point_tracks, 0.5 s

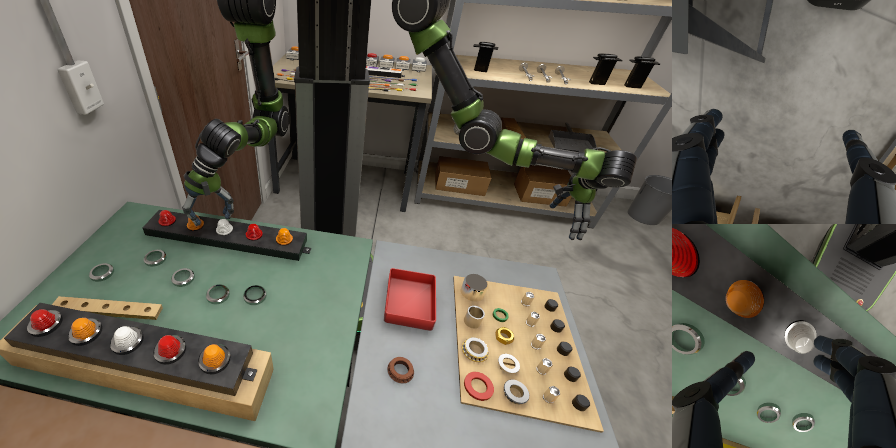R -351 -22 1043, -1 77 64, 88 -31 37, 65, tips 0 -41 146, 12 41 147, -12 40 147. L 705 -15 1137, -3 76 65, -1 -65 76, 126, tips 0 75 145, 12 -74 147, -12 -74 147. Camera 761, 3 -76 -65
0: (201.2, 179.5, 0.965)
1: (195.6, 219.8, 1.027)
2: (225.6, 210.9, 1.058)
3: (0.000, -0.041, 0.146)
4: (0.012, 0.041, 0.147)
5: (-0.012, 0.040, 0.147)
10: (581.8, 185.9, 1.059)
11: (552.8, 203.7, 1.193)
12: (575.6, 234.0, 1.081)
13: (0.000, 0.075, 0.145)
14: (0.012, -0.074, 0.147)
15: (-0.012, -0.074, 0.147)

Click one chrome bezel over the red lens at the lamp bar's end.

0: (153.9, 198.1, 0.932)
1: (148.4, 237.0, 0.998)
2: (184.7, 230.1, 1.022)
3: (0.000, -0.046, 0.146)
4: (0.012, 0.045, 0.147)
5: (-0.012, 0.045, 0.147)
10: (581.8, 186.0, 1.059)
11: (552.9, 203.7, 1.192)
12: (575.6, 234.1, 1.081)
